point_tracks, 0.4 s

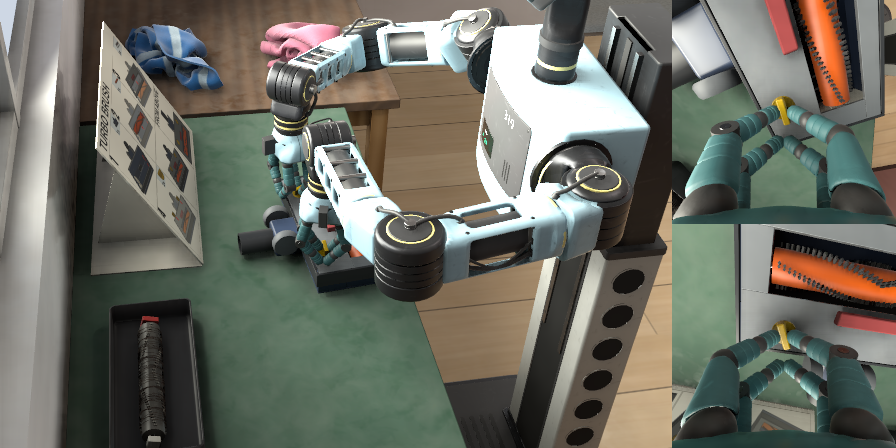R -83 -65 1717, -3 78 63, 44 58 -69, 6, tips 19 -11 129, 19 11 130, -19 6 129, -19 -6 129. L -19 46 1583, -3 77 64, 100 8 -5, 6, tips 19 11 130, 19 -11 131, -19 -7 129, -19 7 129. Base. Camera 1905, 4 -77 -63
0: (290.0, 132.8, 1.641)
1: (286.9, 183.7, 1.725)
2: (292.6, 191.4, 1.708)
3: (0.019, -0.011, 0.129)
4: (0.019, 0.011, 0.130)
5: (-0.019, 0.006, 0.129)
6: (-0.019, -0.006, 0.129)
10: (325.0, 194.3, 1.507)
11: (331.1, 251.1, 1.582)
12: (315.9, 249.8, 1.584)
13: (0.019, 0.011, 0.130)
14: (0.019, -0.011, 0.131)
15: (-0.019, -0.007, 0.129)
16: (-0.019, 0.007, 0.129)
base: (0.000, 0.000, 0.000)

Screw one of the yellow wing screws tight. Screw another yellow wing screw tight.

0: (296.0, 128.4, 1.623)
1: (287.3, 181.7, 1.703)
2: (304.1, 185.8, 1.695)
3: (0.019, -0.015, 0.129)
4: (0.019, 0.016, 0.130)
5: (-0.019, 0.015, 0.130)
6: (-0.019, -0.015, 0.129)
10: (333.8, 185.7, 1.501)
11: (340.7, 238.0, 1.587)
12: (322.4, 247.1, 1.567)
13: (0.019, 0.018, 0.130)
14: (0.019, -0.018, 0.131)
15: (-0.019, -0.017, 0.131)
16: (-0.019, 0.017, 0.131)
